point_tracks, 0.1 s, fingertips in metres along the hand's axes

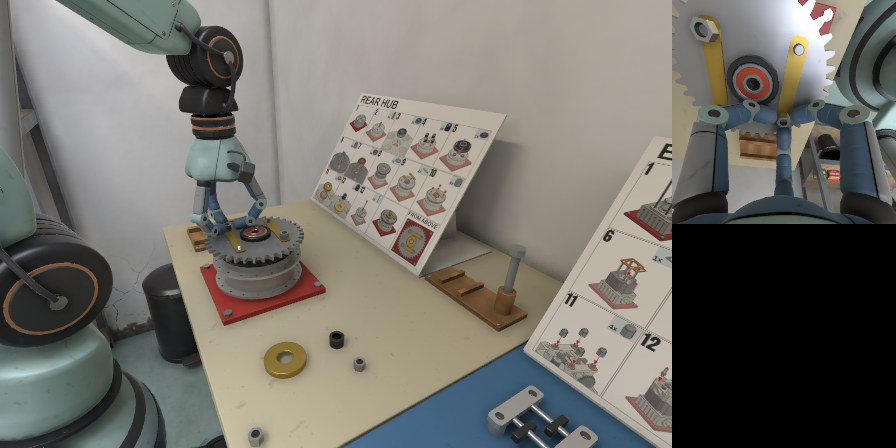R -176 8 575, -1 91 42, -98 6 -16, 18, tips 0 -17 132, 15 8 133, -15 8 133. Base. Camera 345, 1 -91 -42
0: (216.9, 154.7, 0.525)
1: (238.4, 227.3, 0.578)
2: (214.0, 228.8, 0.572)
3 thumb: (0.000, -0.017, 0.132)
4 index: (0.015, 0.008, 0.133)
5 middle: (-0.015, 0.008, 0.133)
base: (0.000, 0.000, 0.000)

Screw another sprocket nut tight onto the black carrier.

0: (216.9, 154.6, 0.525)
1: (236.6, 227.4, 0.578)
2: (215.8, 228.6, 0.573)
3 thumb: (0.000, -0.012, 0.132)
4 index: (0.011, 0.006, 0.133)
5 middle: (-0.011, 0.006, 0.133)
